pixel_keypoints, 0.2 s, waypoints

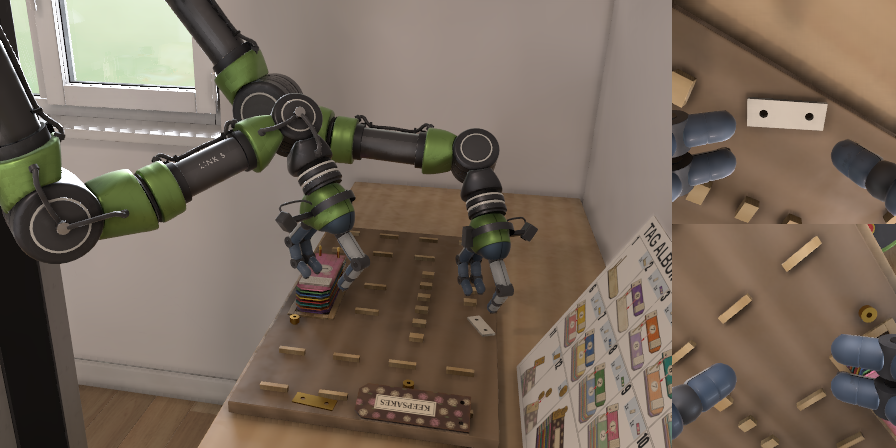R -13 85 1004, -1 93 37, -71 -27 65, 50, tips 0 -35 131, 12 33 132, -12 33 132. L 238 127 1089, 0 94 34, 24 33 -91, 51, tips 0 34 131, 12 -33 132, -12 -33 132. Base. Camera 583, 1 -93 -37

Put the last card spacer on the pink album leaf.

R490471500508596498473571501t500500500i500500500m500500500 L650524504654642502634610506t500500500i500500500m500500500 B500500500
